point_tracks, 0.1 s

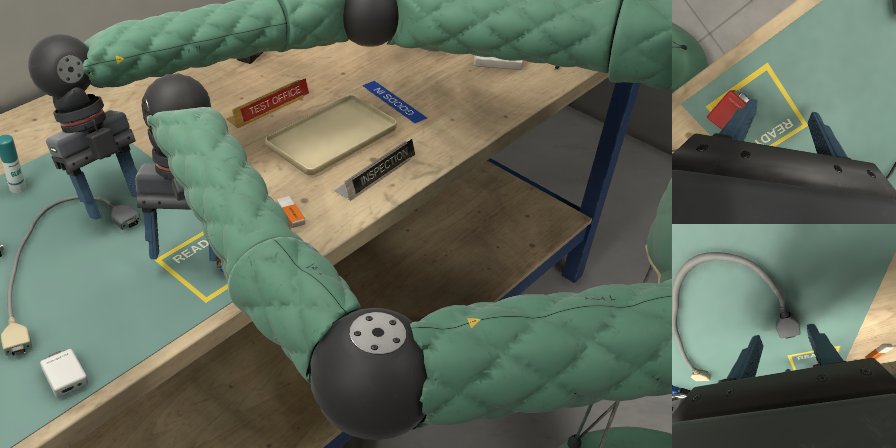R -330 -36 1287, 24 88 42, 71 -45 54, 62. L -213 36 1210, -3 90 44, -100 -3 -1, 72. Camera 874, 3 -75 -66
0: (84.1, 124.2, 1.237)
1: (89.3, 210.9, 1.265)
2: (136.3, 186.7, 1.309)
10: (178.9, 169.7, 1.157)
11: (150.0, 247.7, 1.210)
12: (215.8, 249.8, 1.211)

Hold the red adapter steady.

0: (83.9, 123.8, 1.237)
1: (89.1, 210.6, 1.265)
2: (136.1, 186.4, 1.310)
10: (179.5, 169.3, 1.157)
11: (150.6, 247.3, 1.210)
12: (216.3, 249.4, 1.211)
